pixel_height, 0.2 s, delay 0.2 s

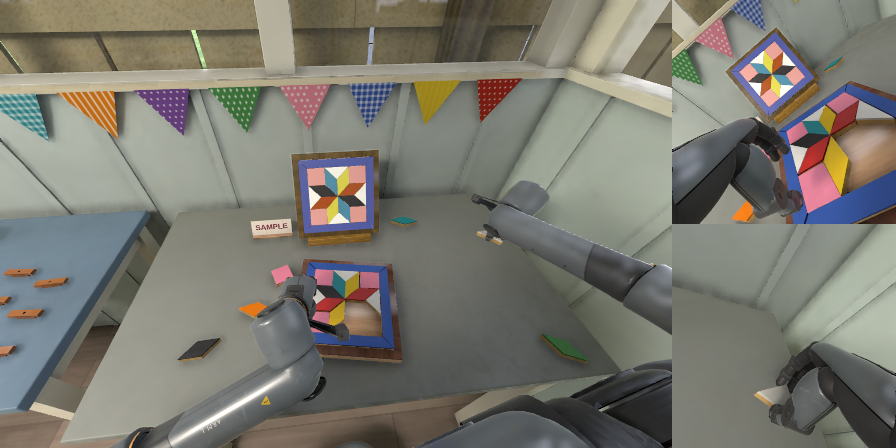R 468 549 536, -1 100 -1, 62 1 78, 25, tips 17 25 123, 25 66 125, 6 67 124, -13 41 62. L -64 540 290, 0 99 14, 3 14 -99, 53, tips 16 -12 123, 27 -82 125, 6 -82 125, -13 -40 67. Base. Camera 625, 0 69 72, 100 0 0

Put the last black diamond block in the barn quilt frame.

R471242085495486503485t500504499i500497500m500499500r500500499 L271315082495465500501t500500500i500500500m500500500r500500500 B500500500
